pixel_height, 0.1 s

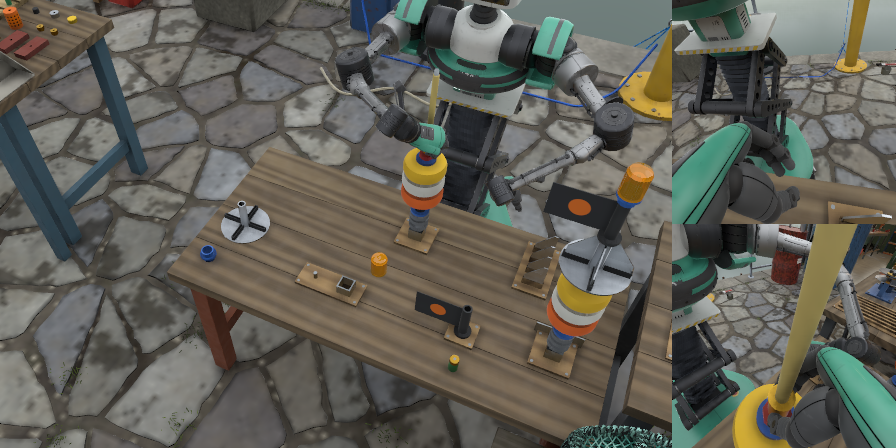R 225 1137 1259, 2 89 45, 100 0 -5, 20, tips 15 28 124, 24 63 126, 6 64 125, -10 40 62, -21 39 56. L 497 1337 1229, 46 89 2, 5 -1 -100, 18, tips 15 -30 124, 23 -63 125, 6 -64 125, -10 -40 66, -21 -39 59. Base. Camera 1523, -1 76 65, 100 2 0

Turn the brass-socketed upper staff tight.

R426144386500532500485t502517495i498489497m500491497r500500497l501500498 L517202186500500500501t500500500i500500500m500500500r500500500l500500500 B500500500
